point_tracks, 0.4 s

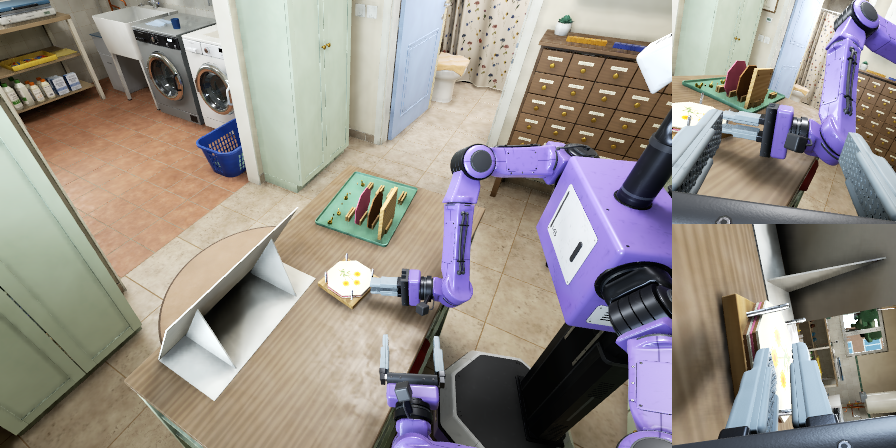R 109 171 1016, -97 -1 26, -14 -80 -58, 16. L 158 252 771, 11 -71 69, 98 -2 -18, 94. Base. Camera 868, -1 -74 -67
0: (418.5, 287.1, 0.984)
1: (374.7, 289.0, 1.026)
2: (373.6, 280.0, 1.005)
10: (411.6, 402.4, 0.688)
11: (437.9, 343.5, 0.761)
12: (382.6, 341.3, 0.782)
base: (0.000, 0.000, 0.000)

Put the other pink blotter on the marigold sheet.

0: (417.7, 242.9, 0.960)
1: (375.8, 255.1, 1.011)
2: (372.0, 244.1, 0.994)
10: (411.7, 402.1, 0.688)
11: (437.9, 343.3, 0.761)
12: (382.6, 341.1, 0.782)
